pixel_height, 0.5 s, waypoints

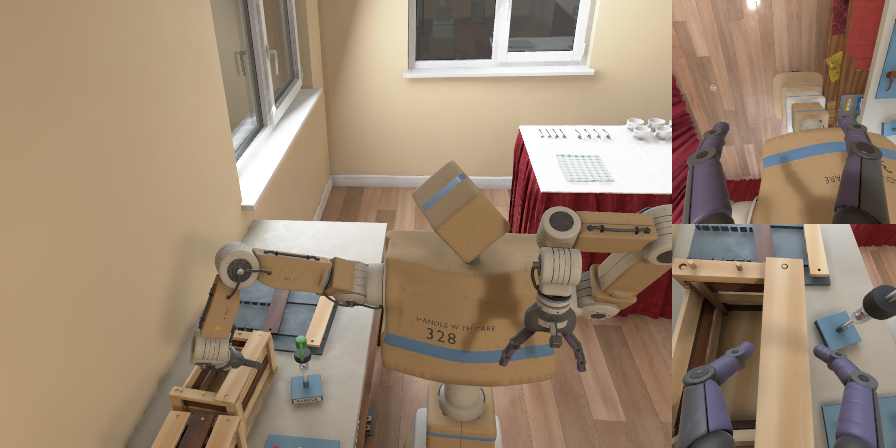R -327 1116 1162, 20 78 59, 96 -3 -28, 69, tips 0 -43 146, 0 43 146. L 364 832 833, 0 100 0, -99 0 17, 126, tips 0 75 146, 0 -74 147. Base. Camera 1271, -3 50 86, 100 6 0

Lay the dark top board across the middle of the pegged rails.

R242350186500500500487t500504500i500494500 L542362439 B500500500
